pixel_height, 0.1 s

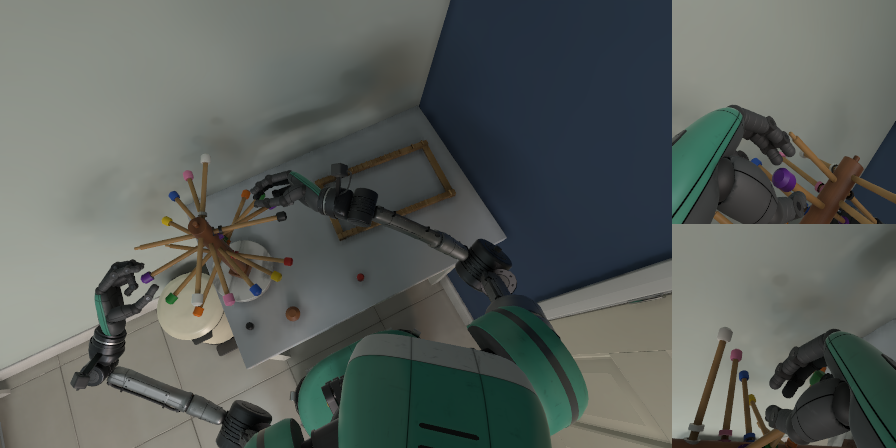R -171 767 337, -95 6 -32, -28 34 90, 14, tips 15 32 125, 24 61 126, 6 61 125, -10 41 66, -21 39 59. L -393 779 165, 84 -17 52, 53 48 -70, 35, tips 15 -22 124, 24 -72 125, 6 -72 125, -10 -41 64, -21 -39 57. Base. Camera 1079, -1 94 34, 100 1 0

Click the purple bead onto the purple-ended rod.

R259196315502500498500t500500500i500500500m500500500r500500500l500500500 L145276309499489501501t500500500i500500500m500500500r500500500l500500501 B500500500
